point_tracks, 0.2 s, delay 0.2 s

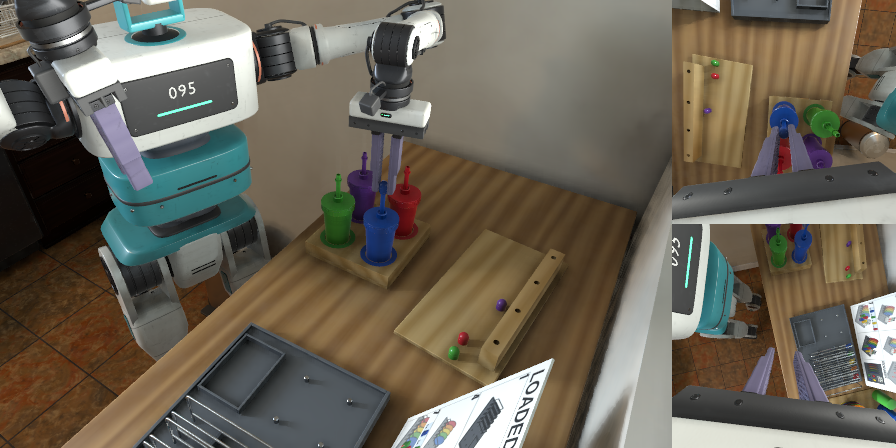R -260 -69 650, 14 71 69, 59 50 -63, 36. L 89 -73 938, -1 78 62, -94 -21 26, 17. Base. Camera 1578, 1 -79 -62
0: (88.0, 85.1, 0.567)
1: (125.4, 159.8, 0.667)
2: (140.2, 178.8, 0.632)
10: (387.5, 125.2, 0.864)
11: (373.5, 181.9, 0.943)
12: (392.6, 185.8, 0.933)
base: (0.000, 0.000, 0.000)

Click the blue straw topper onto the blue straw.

0: (88.1, 85.2, 0.567)
1: (125.4, 159.9, 0.667)
2: (140.3, 178.9, 0.632)
10: (387.2, 129.5, 0.869)
11: (367.4, 184.3, 0.951)
12: (398.4, 190.6, 0.935)
